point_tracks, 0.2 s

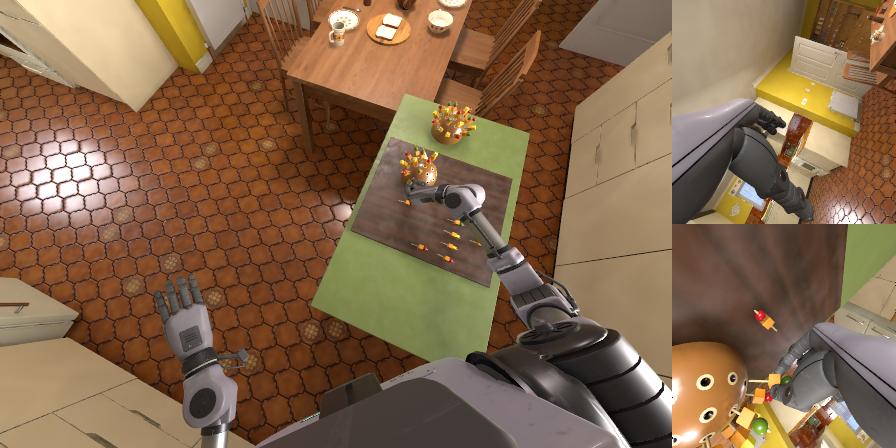R 277 -153 838, -27 -72 64, -68 61 41, 3, tips 16 34 124, 21 58 125, 5 45 62, -12 43 56, -28 40 51. L -355 186 549, -63 -27 73, -1 94 34, 96, tips 15 12 123, 26 -105 124, 5 -106 125, -16 -106 122, -40 -102 103. Base. Camera 840, 0 -31 -95
0: (426.0, 203.7, 0.762)
1: (411.6, 180.1, 0.833)
2: (406.7, 184.3, 0.843)
3: (0.016, 0.034, 0.124)
4: (0.021, 0.058, 0.125)
5: (0.005, 0.045, 0.062)
6: (-0.012, 0.043, 0.056)
7: (-0.028, 0.040, 0.051)
10: (199.5, 329.0, 0.462)
11: (195.1, 317.7, 0.569)
12: (185.0, 278.7, 0.529)
13: (0.015, 0.012, 0.123)
14: (0.026, -0.105, 0.124)
15: (0.005, -0.106, 0.125)
16: (-0.016, -0.106, 0.122)
17: (-0.040, -0.102, 0.103)
base: (0.000, 0.000, 0.000)

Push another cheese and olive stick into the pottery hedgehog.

0: (425.0, 203.9, 0.764)
1: (411.0, 180.2, 0.835)
2: (406.7, 183.9, 0.844)
3: (0.017, 0.046, 0.121)
4: (0.020, 0.047, 0.121)
5: (0.005, 0.044, 0.063)
